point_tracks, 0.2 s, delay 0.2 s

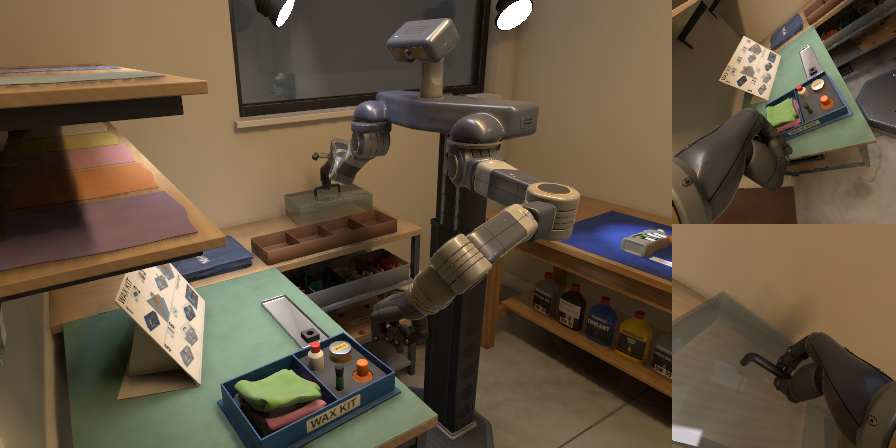R -42 -174 2196, 3 93 35, -42 -31 85, 5, tips 15 36 124, 23 56 126, 5 57 125, -10 43 56, -22 42 51. L 114 222 844, 3 93 36, 73 23 -64, 0, tips 21 -44 80, 18 -47 124, 6 -44 75, -10 -40 66, -22 -39 59. Base. Camera 1576, -3 -94 -35
0: (325.1, 160.3, 2.154)
1: (327.2, 186.2, 2.185)
2: (325.0, 184.9, 2.207)
3: (0.015, 0.036, 0.124)
4: (0.023, 0.056, 0.126)
5: (0.005, 0.057, 0.125)
6: (-0.010, 0.043, 0.056)
7: (-0.022, 0.042, 0.051)
10: (400.1, 287.6, 0.801)
11: (403.1, 349.2, 0.838)
12: (394.0, 344.8, 0.850)
13: (0.021, -0.044, 0.080)
14: (0.018, -0.047, 0.124)
15: (0.006, -0.044, 0.075)
16: (-0.010, -0.040, 0.066)
17: (-0.022, -0.039, 0.059)
base: (0.000, 0.000, 0.000)

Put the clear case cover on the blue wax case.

0: (325.1, 157.9, 2.149)
1: (327.0, 183.8, 2.182)
2: (325.3, 182.8, 2.200)
3: (0.019, 0.064, 0.111)
4: (0.020, 0.039, 0.119)
5: (0.005, 0.043, 0.118)
6: (-0.010, 0.044, 0.056)
10: (400.3, 287.8, 0.801)
11: (403.2, 349.5, 0.837)
12: (394.1, 345.0, 0.850)
13: (0.022, -0.044, 0.080)
14: (0.017, -0.048, 0.124)
16: (-0.010, -0.040, 0.067)
